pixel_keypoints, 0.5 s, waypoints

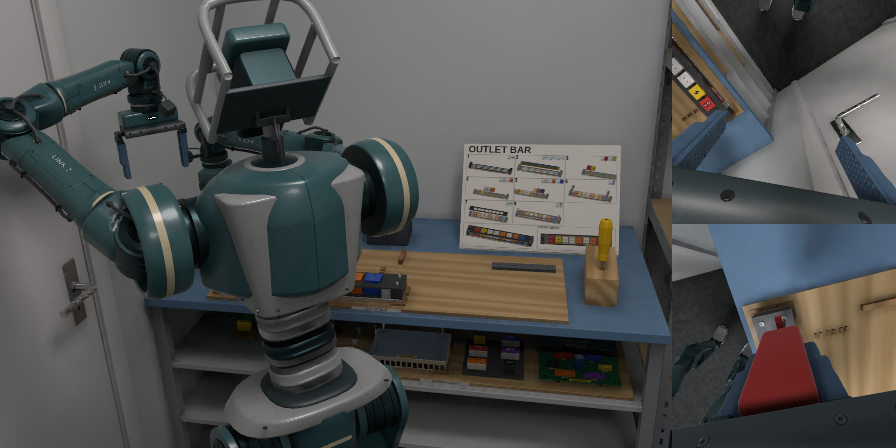R -291 -34 1787, 6 92 38, 25 -39 89, 42. L -371 -119 1461, 6 92 38, -87 23 -44, 110. Base. Camera 836, -6 -92 -38

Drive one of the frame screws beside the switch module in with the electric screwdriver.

R379418504381491505390480500 L312328501290422501351404501 B500500500
